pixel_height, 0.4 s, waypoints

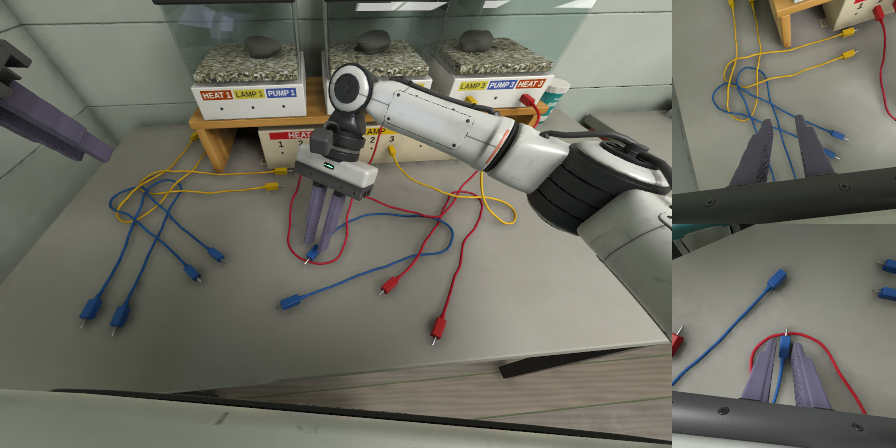R -37 378 264, -25 89 -38, -84 0 54, 21. L -354 199 296, 3 93 37, 100 0 -7, 30. Base. Head 4 51. Camera 415, 0 78 63, 100 0 0

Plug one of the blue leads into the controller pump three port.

R315241030499500500496 L085149215500499500500 B500500500
